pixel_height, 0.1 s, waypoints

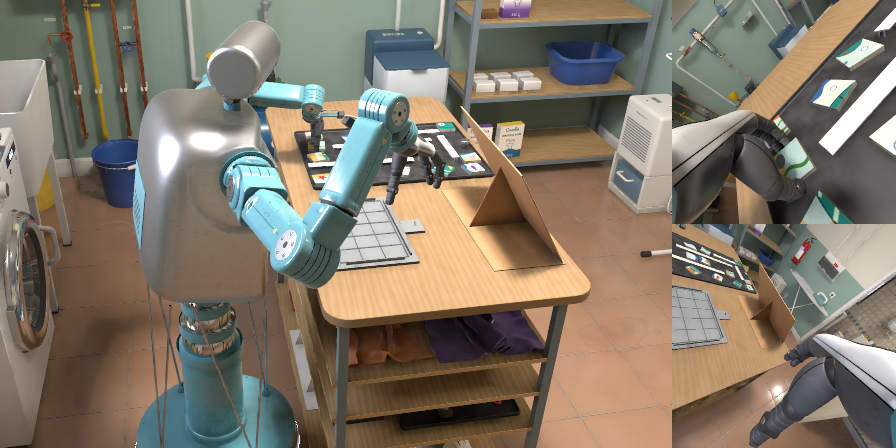R 160 688 1276, 0 100 0, 75 0 66, 96, tips 15 -12 123, 21 106 124, 4 106 125. L -43 1031 2210, 1 100 1, 7 1 -100, 51, tips 15 -13 124, 24 -79 125, 6 -80 125. Base. Camera 1050, 1 52 86, 100 -2 0

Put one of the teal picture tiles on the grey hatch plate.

R411188362 L316140030499502501485t501489499i499504499m500504499 B500500500
